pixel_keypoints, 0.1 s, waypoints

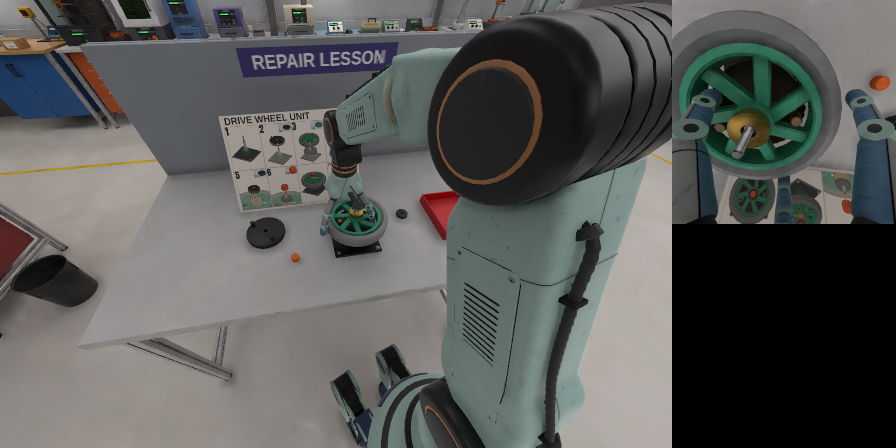R 21 -26 640, 1 67 75, -98 -14 14, 142, tips 0 -82 146, 71 41 147, -71 41 147. Base. Camera 556, 0 -66 -75

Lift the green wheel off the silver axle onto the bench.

R507435499531490501482479497t500513500i490494500m510494500 B500500500
